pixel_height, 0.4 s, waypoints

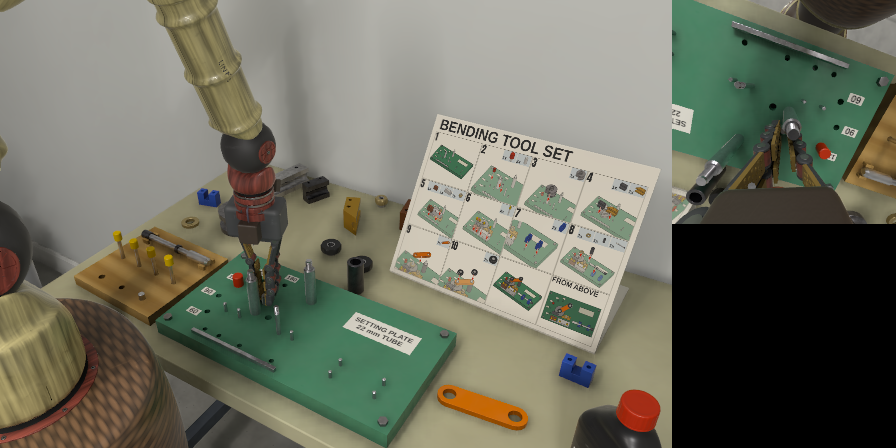R -143 698 853, 0 100 0, -98 0 21, 10. Base. Camera 754, -2 55 83, 100 3 0

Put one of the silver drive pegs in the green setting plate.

R264291048500499500490 B500500500
